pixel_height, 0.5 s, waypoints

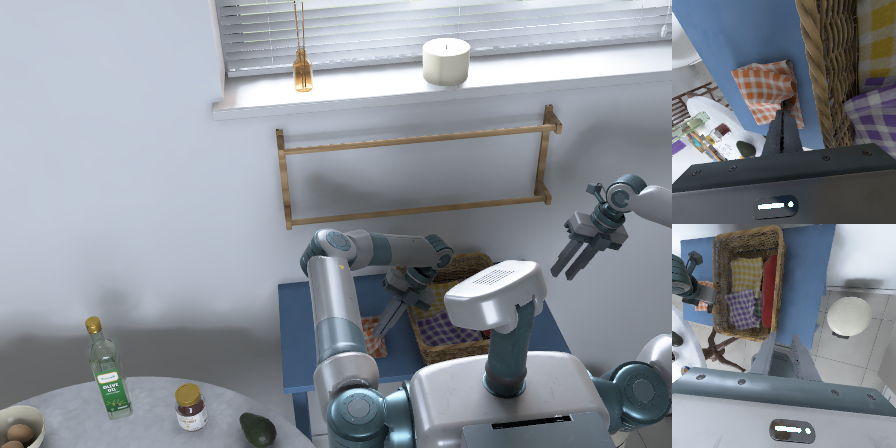R 485 1145 1365, -38 92 11, 92 37 9, 29. L 45 1330 1371, -56 79 -24, 83 56 -5, 2. Base. Camera 1364, -3 58 81, 100 5 0

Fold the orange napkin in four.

R562271219500498499500 L377334030501500498498 B500500500
